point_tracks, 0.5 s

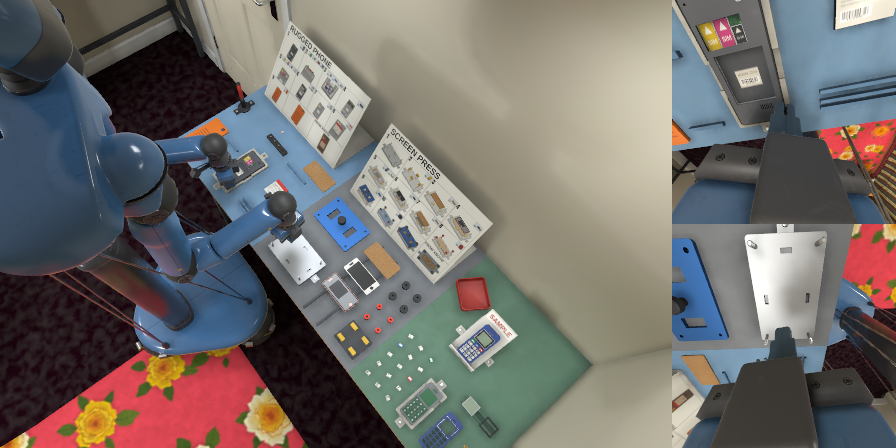R -142 41 1418, 0 41 91, -68 67 -30, 0. L -358 -140 1556, 0 40 92, 27 88 -38, 3. Base. Camera 1407, 0 -40 -92
0: (285.4, 220.3, 1.309)
1: (291.5, 234.1, 1.421)
2: (286.8, 238.5, 1.415)
10: (221.3, 163.4, 1.446)
11: (230.0, 184.6, 1.552)
12: (228.8, 179.0, 1.561)
base: (0.000, 0.000, 0.000)

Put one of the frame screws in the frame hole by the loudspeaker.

0: (285.4, 220.3, 1.309)
1: (291.5, 234.0, 1.421)
2: (286.8, 238.5, 1.415)
10: (221.7, 164.7, 1.453)
11: (230.2, 185.4, 1.559)
12: (229.1, 180.4, 1.567)
